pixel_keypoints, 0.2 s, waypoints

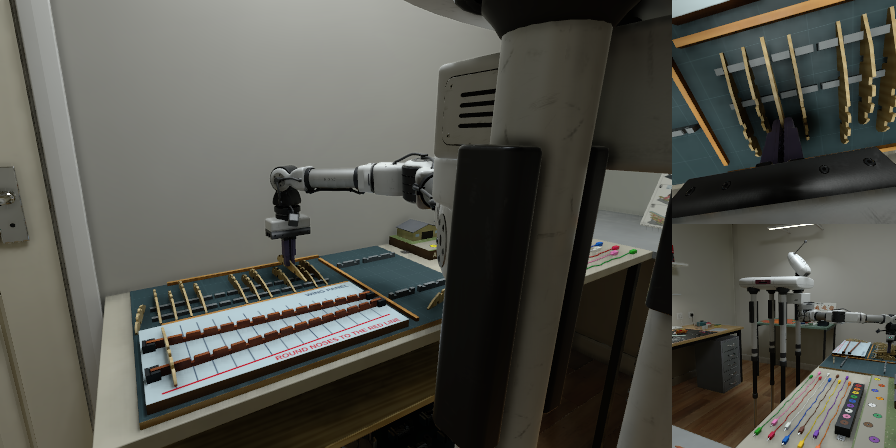R -127 100 981, 0 97 24, -86 12 -49, 3. Base. Camera 388, 0 -97 -24

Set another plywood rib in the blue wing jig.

R449478482453543482448545484
